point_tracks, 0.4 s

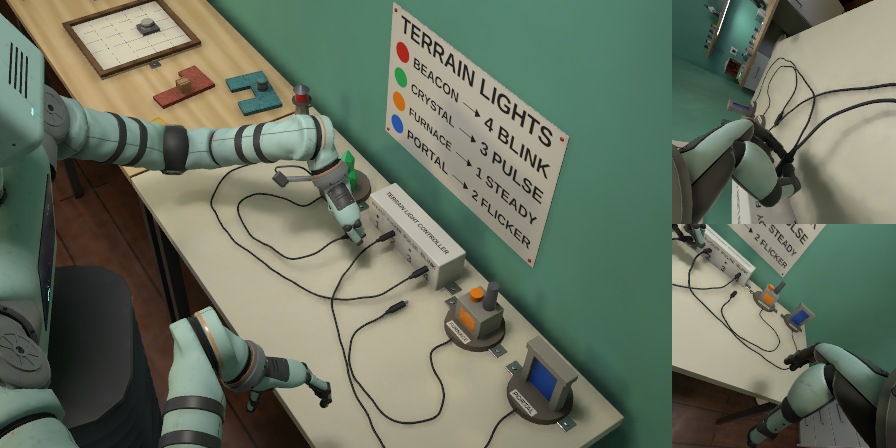R -68 246 1123, 0 69 72, 99 -12 12, 81, tips 13 -10 103, 18 89 104, 3 90 105. L 30 24 1445, 22 58 79, -48 -64 60, 3, tips 14 -27 90, 15 -48 91, 6 -37 55. Base. Camera 1110, 0 -69 -72
0: (282.4, 350.2, 1.036)
1: (250.0, 405.6, 1.117)
2: (321.8, 394.9, 1.129)
3: (0.013, -0.010, 0.103)
4: (0.018, 0.089, 0.104)
5: (0.003, 0.090, 0.105)
10: (337.4, 195.6, 1.351)
11: (348.8, 232.1, 1.452)
12: (355.1, 240.3, 1.438)
13: (0.014, -0.027, 0.090)
14: (0.015, -0.048, 0.091)
15: (0.006, -0.037, 0.055)
base: (0.000, 0.000, 0.000)

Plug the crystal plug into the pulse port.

0: (282.7, 350.7, 1.036)
1: (250.1, 406.0, 1.117)
2: (321.9, 395.3, 1.129)
10: (374.8, 212.9, 1.329)
11: (383.4, 249.2, 1.430)
12: (389.8, 256.4, 1.418)
13: (0.016, -0.033, 0.088)
14: (0.016, -0.043, 0.089)
15: (0.006, -0.037, 0.053)
